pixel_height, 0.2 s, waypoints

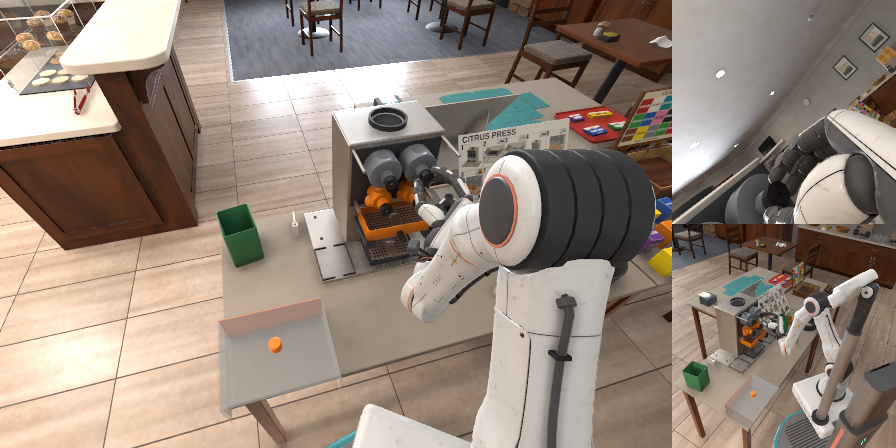R 227 509 608, -28 -2 96, 90 -36 25, 23, tips 20 44 177, 35 90 178, 9 87 177, -14 61 79, -31 59 72. Base. Camera 827, 0 74 67, 100 0 0

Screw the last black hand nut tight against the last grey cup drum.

R427179320479499568486t508533489i496483495m500488495r500500500l501499501 B500500500
